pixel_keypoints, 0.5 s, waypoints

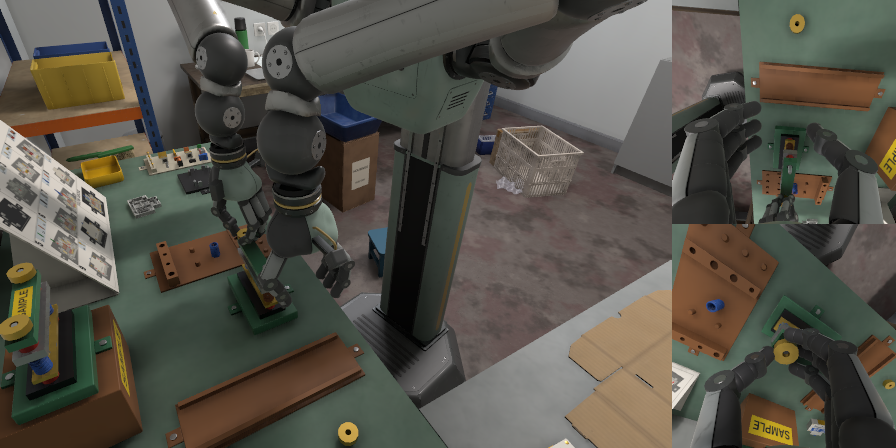R -179 14 773, 3 82 57, 93 19 -32, 23, tips 0 -19 144, 23 9 144, 0 22 147, -23 11 144. L -42 94 588, 3 81 59, -87 31 -38, 52, tips 0 36 145, 23 -34 146, 0 -34 147, -23 -34 146. Base. Camera 600, 0 -81 -58

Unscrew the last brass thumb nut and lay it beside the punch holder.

R397430491402515478414504517t500515494i500498499m500484495r500498499 L464495500447609498494579501t500500500i500500500m500500500r500500500 B500500500
